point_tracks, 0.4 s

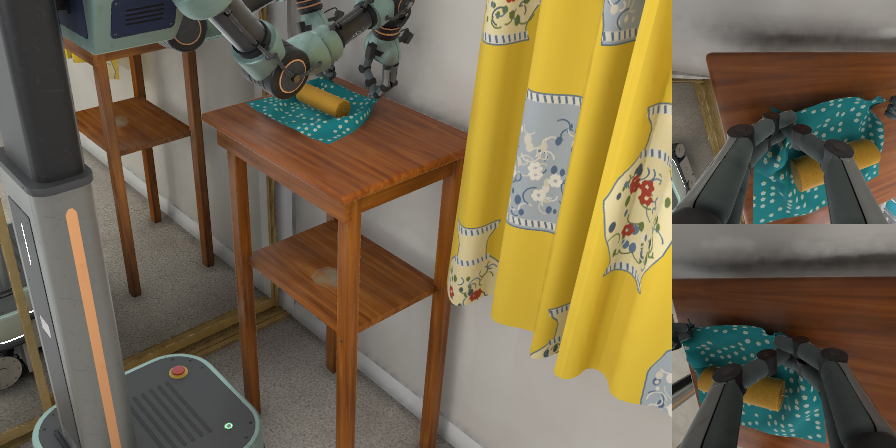R 86 -295 1693, -12 69 72, 68 58 -45, 0, tips 0 -2 141, 12 -3 141, -12 3 144. L -20 -355 1805, 25 90 35, 51 18 -84, 0, tips 0 5 144, 12 5 144, -12 -4 148. Base. Camera 1569, 1 -86 -51
0: (382.5, 43.4, 1.607)
1: (370.5, 87.5, 1.698)
2: (376.9, 92.0, 1.689)
3: (0.000, -0.002, 0.141)
4: (0.012, -0.003, 0.141)
5: (-0.012, 0.003, 0.144)
10: (313.2, 22.2, 1.763)
11: (328.8, 72.7, 1.796)
12: (324.5, 72.6, 1.813)
13: (0.000, 0.005, 0.144)
14: (0.012, 0.005, 0.144)
15: (-0.012, -0.004, 0.148)
base: (0.000, 0.000, 0.000)

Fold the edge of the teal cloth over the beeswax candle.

0: (381.3, 44.8, 1.627)
1: (364.7, 88.1, 1.719)
2: (381.0, 99.7, 1.688)
3: (0.000, -0.027, 0.145)
4: (0.012, 0.026, 0.146)
5: (-0.012, 0.026, 0.146)
10: (313.2, 22.2, 1.763)
11: (328.7, 72.7, 1.797)
12: (324.5, 72.5, 1.813)
13: (0.000, -0.018, 0.130)
14: (0.012, 0.019, 0.135)
15: (-0.012, 0.019, 0.135)
